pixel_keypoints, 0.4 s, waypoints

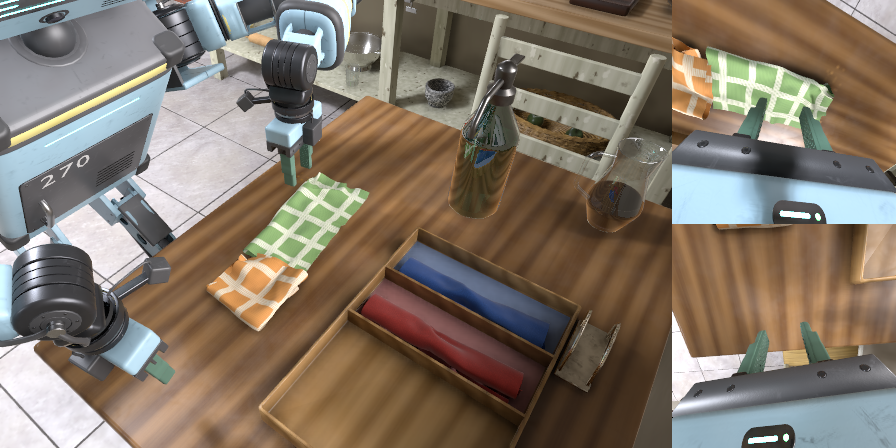R -243 182 646, 12 56 82, 87 33 -36, 45. L -70 -100 919, 1 70 71, 46 -63 62, 47. Base. Camera 1446, 0 -71 -71

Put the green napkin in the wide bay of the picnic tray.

R306575578309651537355656567 L461363513474427512455458513
